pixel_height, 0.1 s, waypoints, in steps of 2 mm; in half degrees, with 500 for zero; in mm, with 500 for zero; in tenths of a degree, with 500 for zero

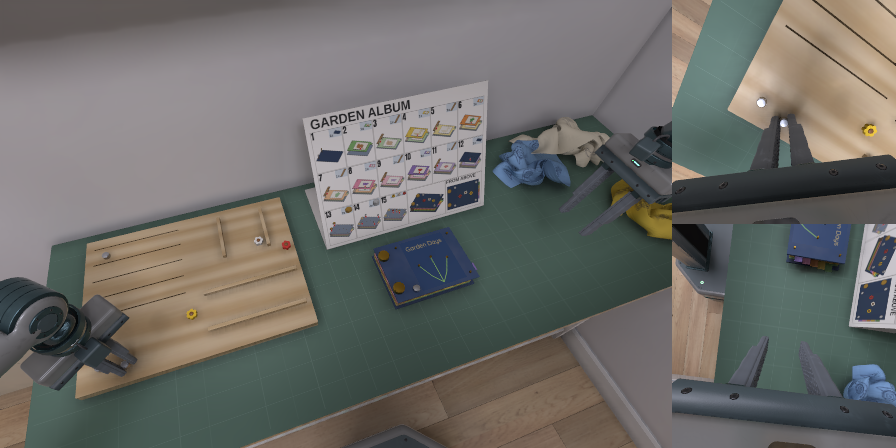R 498 583 426, -24 97 -8, -32 0 95, 50. L -382 690 167, 0 100 0, 52 0 85, 14. Base. Camera 1522, 1 82 57, 100 -1 0

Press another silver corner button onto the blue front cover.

R577217470500500501500 L126357424500500501486 B500500500
